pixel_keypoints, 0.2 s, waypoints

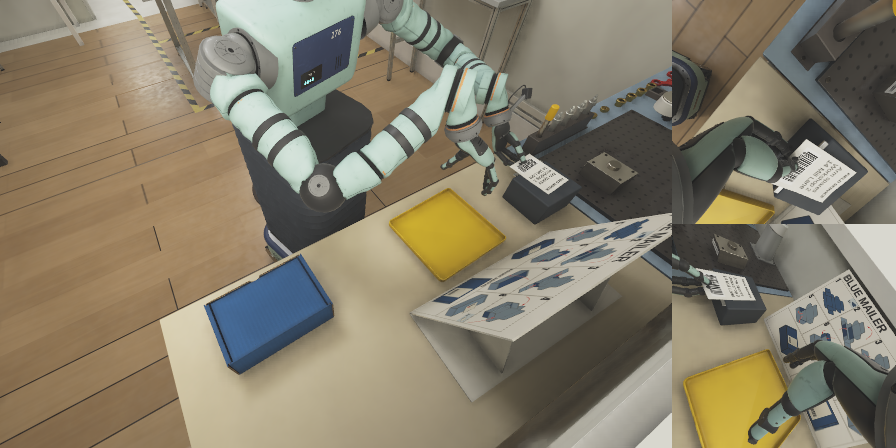R 281 -102 703, -8 52 85, 82 52 -24, 81, tips 12 -11 103, 18 87 105, 3 90 105. L 482 -162 843, 50 80 -34, 6 -43 -90, 0, tips 13 -34 104, 20 -41 104, 5 -43 105. Base. Camera 1463, -4 -58 -81

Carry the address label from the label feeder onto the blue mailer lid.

R654367499607412500649446500t500501501i500501500m500500500 L652358500t502481492i496510496m499508496 B500500500
